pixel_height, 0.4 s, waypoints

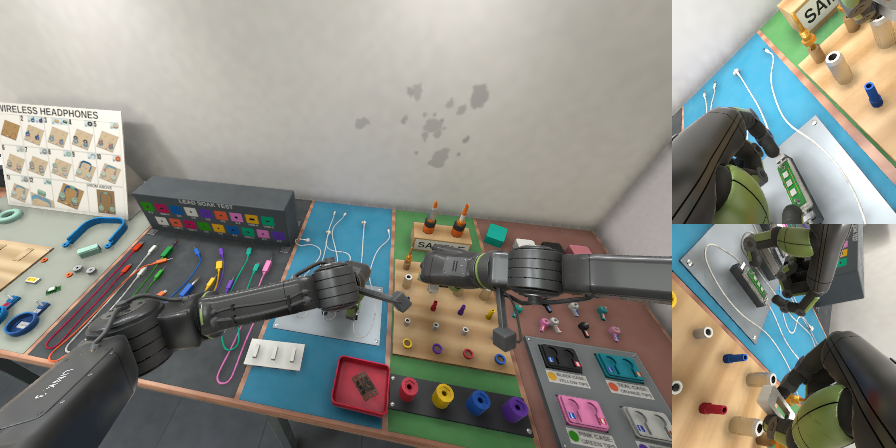R 210 496 370, 15 87 48, -95 -1 32, 6, tips 15 32 124, 16 60 126, 6 45 63, -10 43 56, -22 42 51. L 47 553 363, 2 100 4, -29 4 -95, 30, tips 16 -16 107, 16 -78 108, 7 -44 69, -10 -41 61, -22 -41 54. Base. Camera 585, 0 67 74, 100 0 0

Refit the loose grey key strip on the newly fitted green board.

R433280089500499500494t501509498i501490497m500500500r500500500l501499501 L356295043500528500501t500500500i500501500m500500505r500500504l501502505 B500500500
